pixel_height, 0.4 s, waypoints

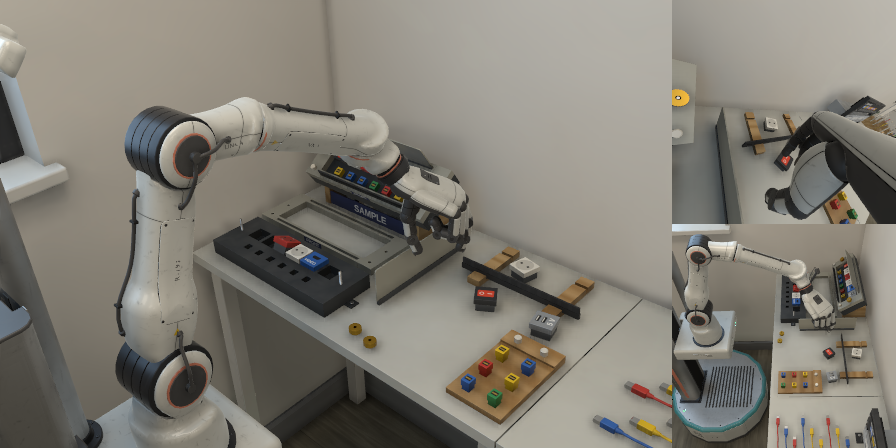R 145 803 1222, 3 100 1, 100 -3 -3, 41, tips 21 23 177, 22 109 178, 9 62 105, -14 57 93, -30 56 84. Base. Camera 929, -4 52 85, 100 8 0

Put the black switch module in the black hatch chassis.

R484270087499521502501t500500500m500500499r500500500l500500500
